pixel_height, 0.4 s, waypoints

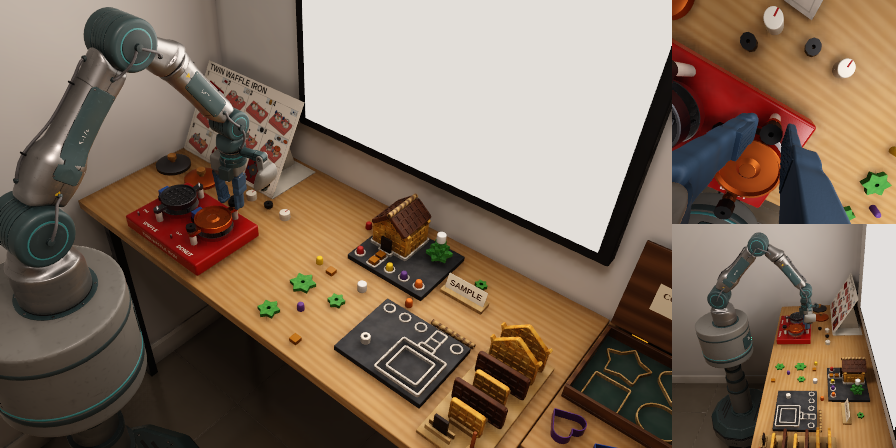R -263 1035 1358, -1 100 -1, 89 0 -46, 33. Base. Camera 1139, 0 63 77, 100 0 0

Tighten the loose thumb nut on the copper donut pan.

R238200103501437500500 B500500500
